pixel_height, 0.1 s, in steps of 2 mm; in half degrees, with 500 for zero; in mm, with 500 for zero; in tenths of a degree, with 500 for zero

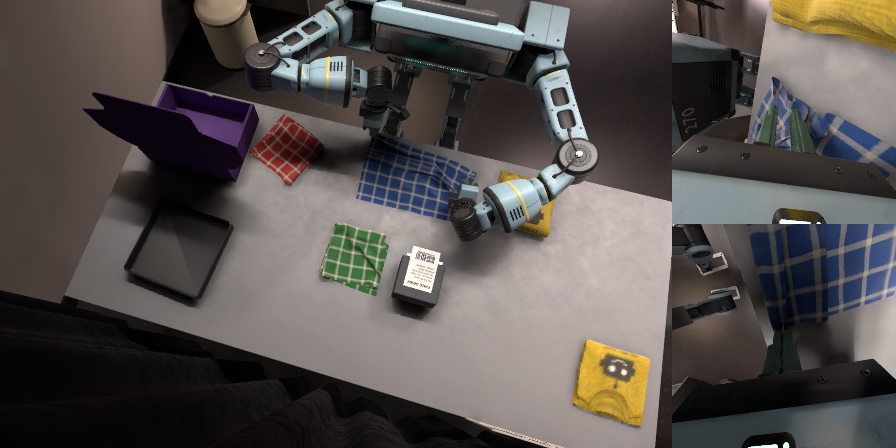R 61 1287 698, -4 99 -13, -27 -13 -95, 1. L 325 1318 525, 17 64 75, -13 77 -63, 18. Base. Camera 2142, -4 95 30, 100 4 0

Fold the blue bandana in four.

R372131428500500500499 L462191412500500500501 B500500500
